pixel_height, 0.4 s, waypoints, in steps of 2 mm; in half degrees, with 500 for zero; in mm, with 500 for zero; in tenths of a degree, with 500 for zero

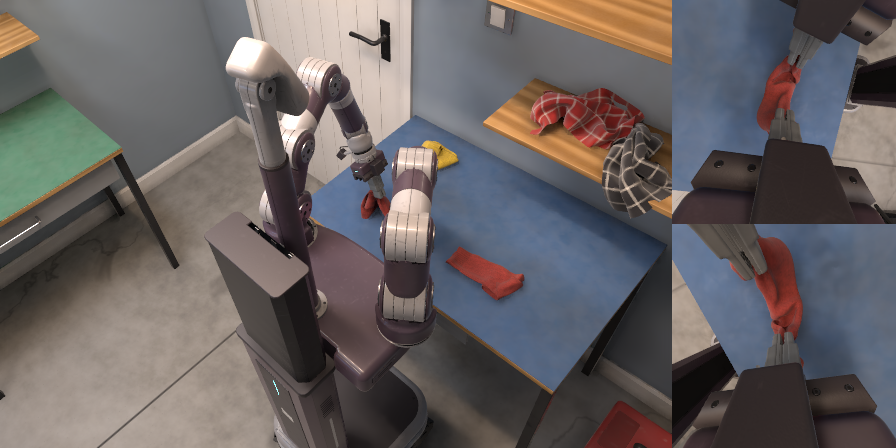R 80 1237 1056, -17 95 25, 85 1 53, 4. L 17 1204 1131, 26 93 -27, -71 0 -70, 2. Base. Camera 2066, -7 76 65, 100 9 0

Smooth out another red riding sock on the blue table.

R404218407493527495496 L381192420500501500498 B500500500
